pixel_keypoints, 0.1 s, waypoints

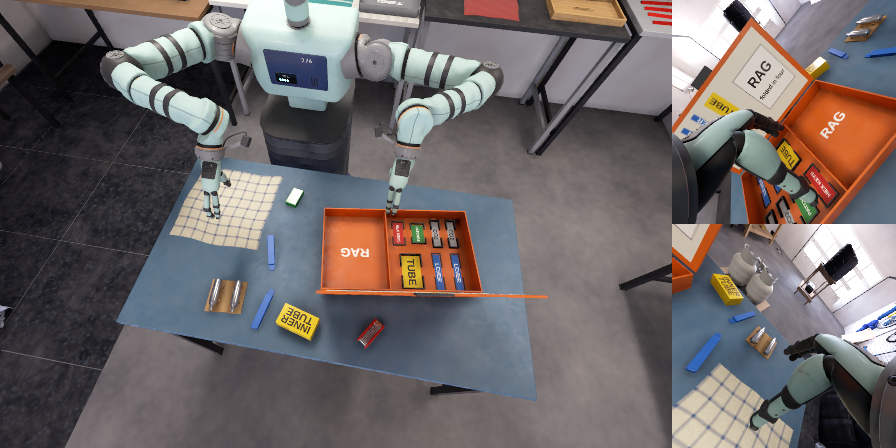R -294 -64 820, -2 49 87, -17 86 -48, 81, tips 13 -10 103, 18 89 104, 3 90 105. L 148 -75 842, -2 49 87, 17 -86 48, 81, tips 13 10 103, 18 -89 104, 3 -89 105. Base. Camera 879, 2 -49 -87

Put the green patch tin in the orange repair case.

R370417499392439499378486499 L562412499556433499553479499 B500499500
